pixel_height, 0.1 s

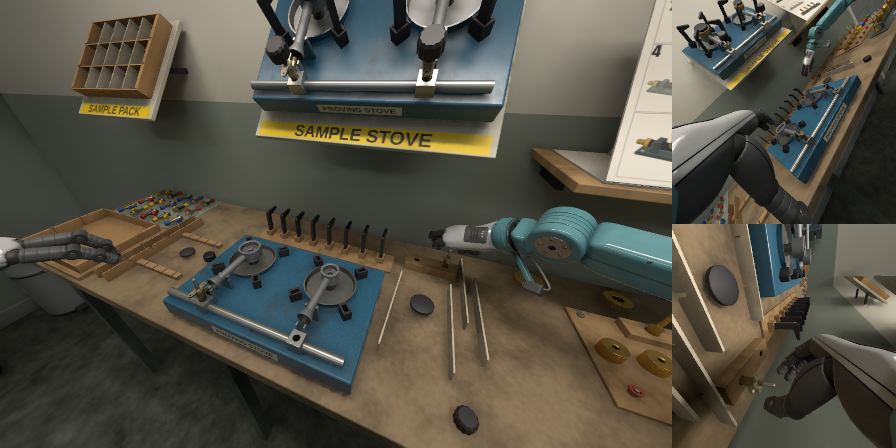R 284 349 436, 19 74 65, -93 -6 35, 37, tips 15 21 125, 21 73 125, 4 73 125. L -384 252 199, 19 96 18, -72 26 -65, 96, tips 16 36 106, 21 -130 107, 4 -130 108. Base. Head 0 33. Camera 438, 0 54 84, 100 0 0

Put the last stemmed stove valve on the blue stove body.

R449248086496500500493t500506500i500495500m500496500 L051300186t499500501i500500500m500500500 B500500500 E499500
